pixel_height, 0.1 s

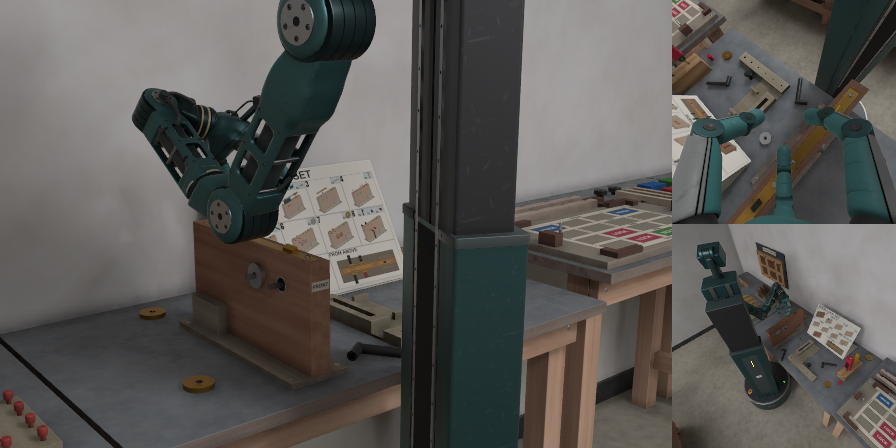R -114 284 1501, 69 73 0, -48 46 -75, 53, tips 0 -35 153, 30 18 153, -30 17 153. Base. Camera 592, 0 23 97, 100 0 0

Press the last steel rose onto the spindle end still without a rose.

R277197279504508512501t500500500i501500499m499501499 B500500500
